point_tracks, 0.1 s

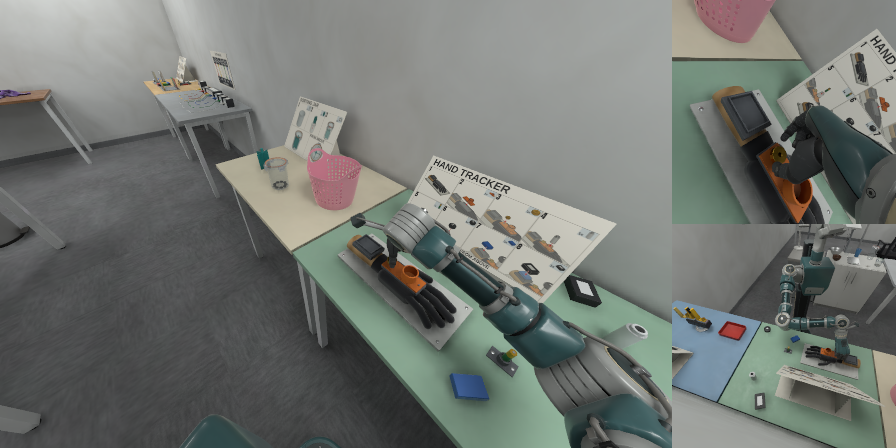R 157 88 620, 0 75 66, 36 -61 70, 22, tips 10 19 124, 15 69 125, 6 44 75, -10 41 66, -21 39 59. Base. Camera 1346, 0 -75 -66
0: (400.0, 221.7, 0.541)
1: (390.3, 260.2, 0.605)
2: (393.1, 249.3, 0.635)
3: (0.010, 0.019, 0.124)
4: (0.015, 0.069, 0.125)
5: (0.006, 0.044, 0.075)
6: (-0.010, 0.041, 0.066)
7: (-0.021, 0.039, 0.059)
base: (0.000, 0.000, 0.000)

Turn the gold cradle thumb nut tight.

0: (396.3, 219.9, 0.547)
1: (387.6, 256.1, 0.617)
2: (389.5, 249.1, 0.636)
3: (0.019, 0.027, 0.124)
base: (0.000, 0.000, 0.001)
